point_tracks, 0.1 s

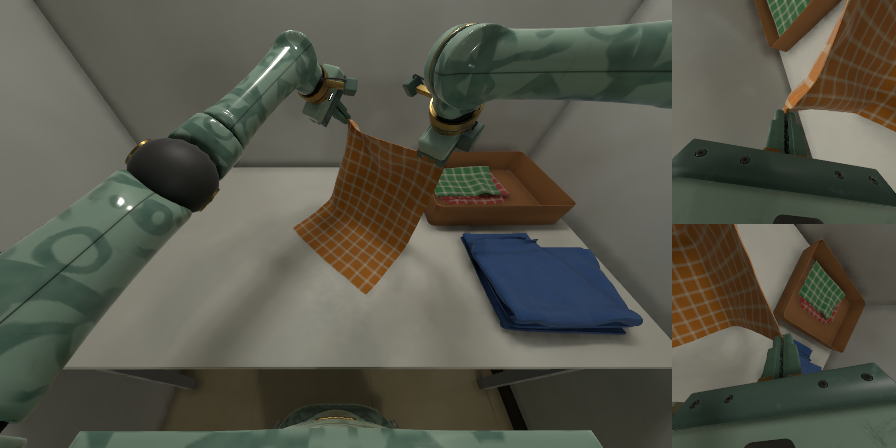R 215 -134 455, 31 24 92, 59 -80 1, 2. L 22 -277 583, 48 7 87, -47 86 19, 3. Base. Head 0 49. Camera 552, 0 -66 -75
0: (451.2, 117.3, 0.344)
1: (437.8, 161.3, 0.455)
2: (444.1, 152.8, 0.455)
10: (318.2, 89.3, 0.478)
11: (341.4, 120.6, 0.585)
12: (345.6, 112.3, 0.580)
base: (0.000, 0.000, 0.000)
head: (-0.001, 0.850)

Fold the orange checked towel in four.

0: (446.1, 129.8, 0.358)
1: (434.4, 169.4, 0.468)
2: (440.3, 161.4, 0.469)
10: (319.2, 99.3, 0.495)
11: (341.9, 127.9, 0.601)
12: (346.4, 118.7, 0.596)
